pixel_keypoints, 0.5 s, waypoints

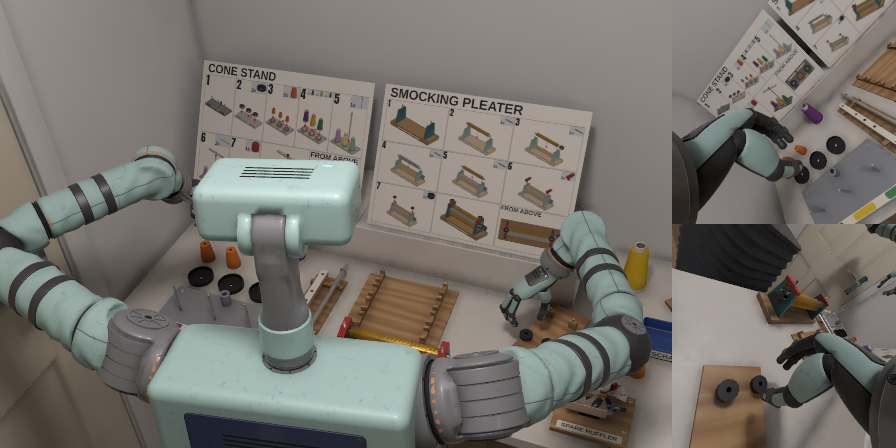R 365 179 1533, 9 78 62, -99 14 -3, 38, tips 13 14 105, 20 64 105, 6 65 105. L -244 -7 1525, 9 77 63, -38 61 -69, 25, tips 13 -20 104, 20 -58 105, 6 -58 105. Base. Camera 1998, -9 -77 -63

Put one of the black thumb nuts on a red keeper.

R692595518701658518675665518t500501500i500500500m500500501 L359417500367503501377484499t500500500i500500500m500500500 B500500500
